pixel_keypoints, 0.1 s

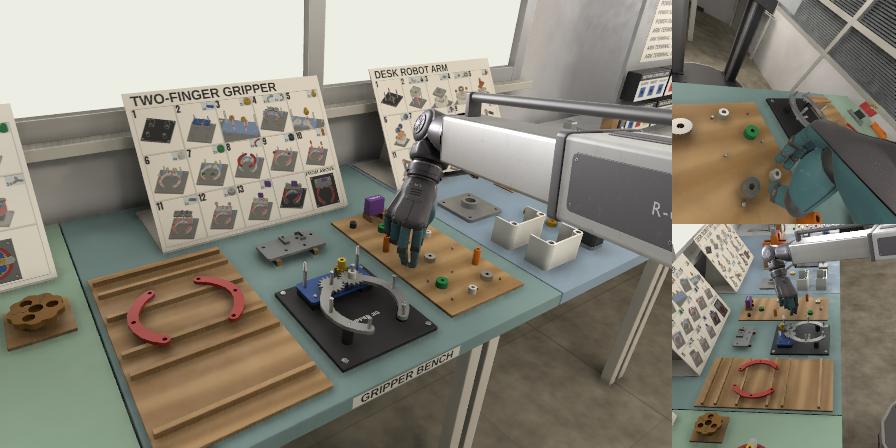R 141 56 927, -4 88 47, -44 41 -80, 23, tips 15 29 122, 24 67 123, 6 67 123, -9 31 79, -18 32 70. Base. Camera 510, 5 -88 -48

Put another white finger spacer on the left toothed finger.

R582461504579541506571559502t500500500i500501500m500500500r500500499l500500500 B500500500
